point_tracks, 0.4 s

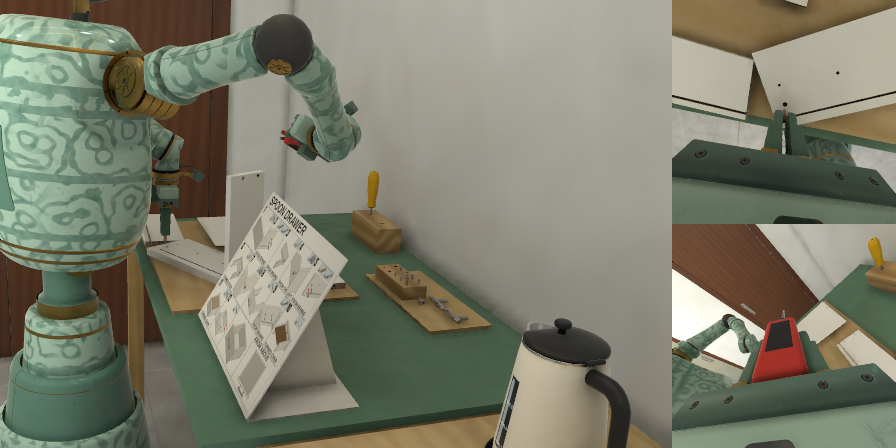R -78 -182 1625, -39 -7 92, 78 50 37, 42. L -426 14 1875, -7 96 28, 35 29 -89, 6. Base. Camera 644, 7 -96 -28
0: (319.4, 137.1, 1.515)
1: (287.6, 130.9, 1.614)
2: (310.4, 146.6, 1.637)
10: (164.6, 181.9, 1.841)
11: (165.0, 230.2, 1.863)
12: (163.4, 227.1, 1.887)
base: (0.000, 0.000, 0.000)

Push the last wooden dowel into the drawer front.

0: (319.5, 137.0, 1.515)
1: (289.5, 132.0, 1.616)
2: (308.6, 145.1, 1.635)
10: (166.7, 188.3, 1.848)
11: (167.2, 236.0, 1.873)
12: (166.0, 233.6, 1.891)
